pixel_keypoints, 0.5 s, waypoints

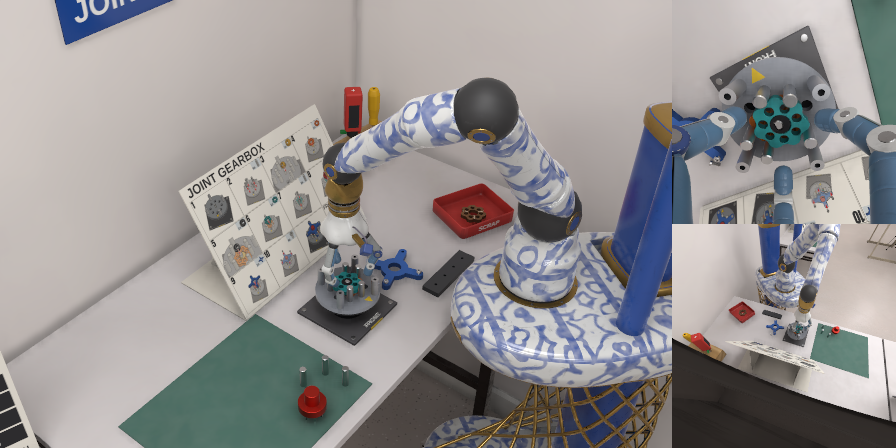R 18 90 1556, 2 79 61, -100 -2 6, 64, tips 0 -44 147, 33 18 147, -34 19 146. Base. Camera 1148, 0 -78 -62

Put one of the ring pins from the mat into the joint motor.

R487538445501611448476609449t500522500i485493500m514493501 B500500500
